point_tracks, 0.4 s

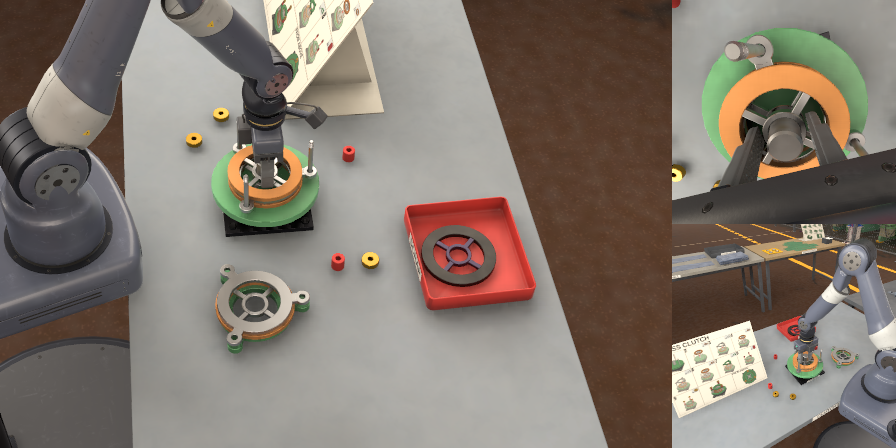R -119 -94 1885, -4 64 77, 15 77 -63, 47. Base. Camera 2277, 5 -64 -77
0: (264.2, 116.7, 1.792)
1: (262.4, 153.0, 1.905)
2: (266.7, 182.1, 1.864)
base: (0.000, 0.000, 0.000)

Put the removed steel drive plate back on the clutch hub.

0: (264.6, 115.7, 1.790)
1: (262.6, 150.9, 1.905)
2: (267.2, 182.5, 1.860)
